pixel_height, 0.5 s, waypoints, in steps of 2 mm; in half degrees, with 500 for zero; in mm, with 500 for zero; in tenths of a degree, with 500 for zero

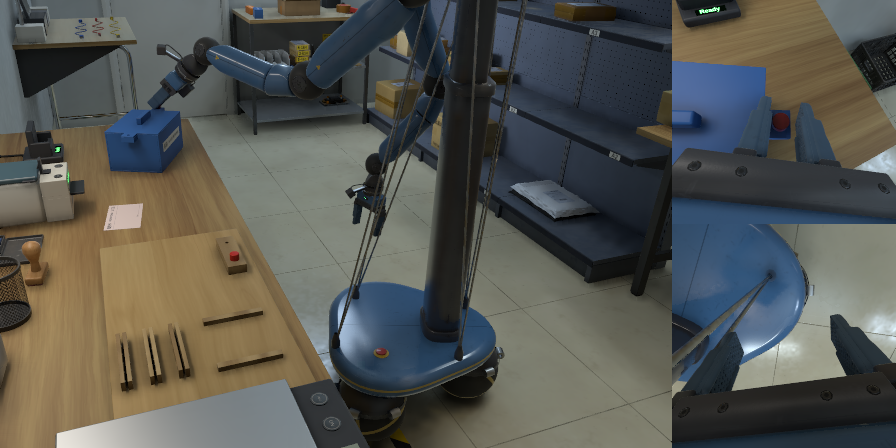R 125 938 1847, -10 99 -3, -65 -4 76, 94. L -504 487 1725, -73 68 13, 18 0 98, 28. Base. Camera 1465, 1 45 89, 100 -2 0

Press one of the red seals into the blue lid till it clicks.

R366225263 L156101488 B500500500
